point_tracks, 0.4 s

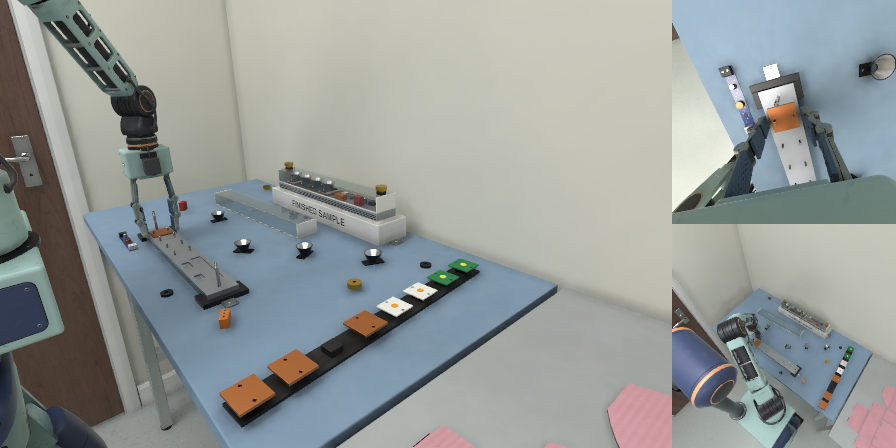R -420 1 968, 4 94 35, 79 -25 56, 56. Base. Camera 355, -4 -94 -34
0: (148.3, 173.9, 0.926)
1: (141.6, 227.3, 0.946)
2: (174.8, 219.4, 0.989)
base: (0.000, 0.000, 0.000)

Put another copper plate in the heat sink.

0: (149.2, 159.6, 0.882)
1: (141.0, 215.7, 0.904)
2: (178.3, 208.3, 0.943)
